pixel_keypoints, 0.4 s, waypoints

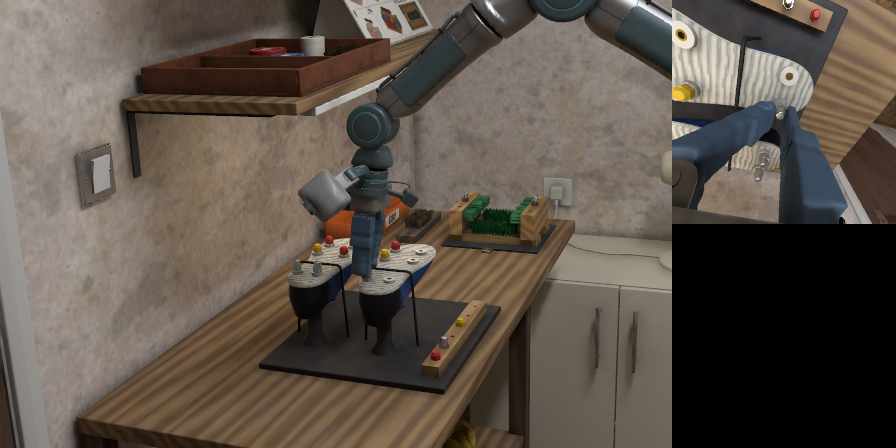R 45 76 1703, -7 97 23, -39 18 -90, 12. Camera 1557, -5 -96 -29

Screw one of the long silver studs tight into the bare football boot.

R530466501528564499522569502
